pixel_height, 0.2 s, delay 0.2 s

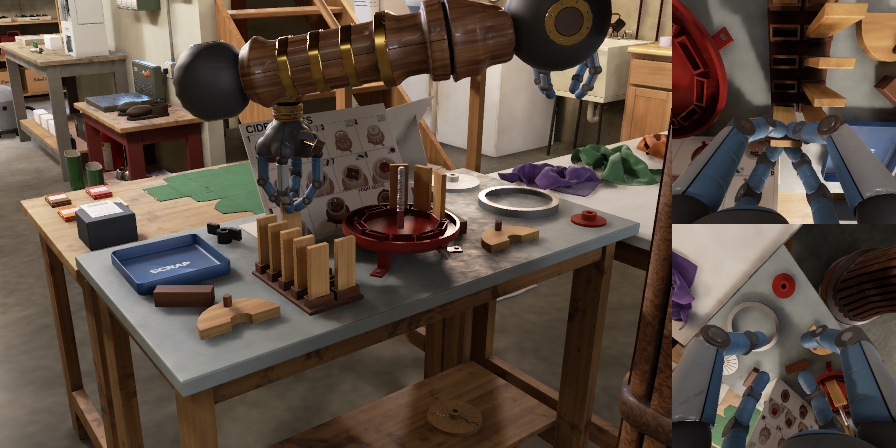R 524 278 1617, 0 100 0, -78 0 -63, 70, tips 0 -45 179, 44 0 179, 0 44 179, -44 0 179. L -99 463 1357, 0 100 1, -18 1 -98, 12, tips 0 17 176, 14 5 175, -3 -15 176, -15 -4 175. Camera 605, 0 35 94, 100 1 0

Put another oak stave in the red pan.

R562088327500500500501t500500500i500500501m500500501r500500501 L319178199500485500488t500486492i484489490m505520488r519510488
